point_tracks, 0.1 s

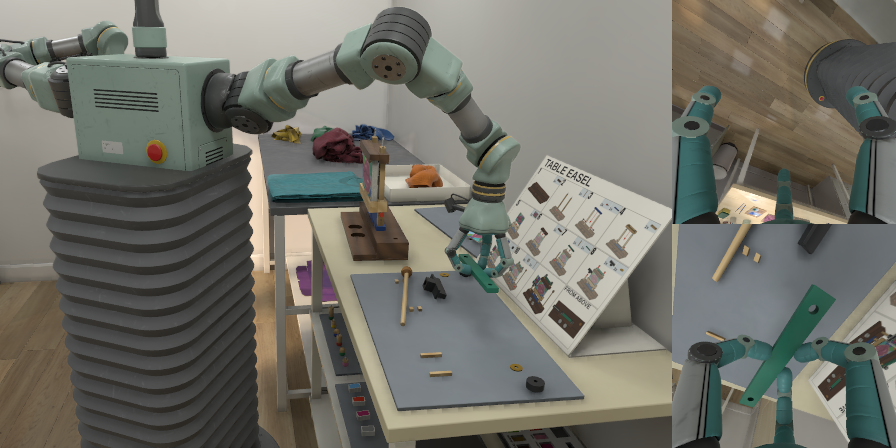R 275 95 1104, -4 95 30, 99 0 11, 26, tips 0 -23 132, 17 11 131, -17 11 131. L -612 -270 1611, -2 95 33, 94 13 -30, 142, tips 0 82 146, 72 -41 146, -72 -41 146. Base. Camera 571, 2 -94 -33
0: (484.9, 212.8, 1.068)
1: (466.2, 272.5, 1.102)
2: (489.1, 272.4, 1.107)
3: (0.000, -0.023, 0.132)
4: (0.017, 0.011, 0.131)
5: (-0.017, 0.011, 0.131)
10: (112.7, 83.0, 1.572)
11: (141.4, 129.0, 1.586)
12: (93.6, 124.6, 1.635)
13: (0.000, 0.082, 0.146)
14: (0.072, -0.041, 0.146)
15: (-0.072, -0.041, 0.146)
base: (0.000, 0.000, 0.000)

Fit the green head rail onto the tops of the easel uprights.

0: (478.4, 184.5, 1.127)
1: (464.3, 242.0, 1.162)
2: (478.9, 242.1, 1.165)
3: (0.000, -0.017, 0.129)
4: (0.017, 0.005, 0.129)
5: (-0.017, 0.005, 0.129)
10: (112.5, 83.1, 1.572)
11: (141.2, 129.1, 1.586)
12: (93.4, 124.7, 1.635)
13: (0.000, 0.083, 0.147)
14: (0.071, -0.041, 0.146)
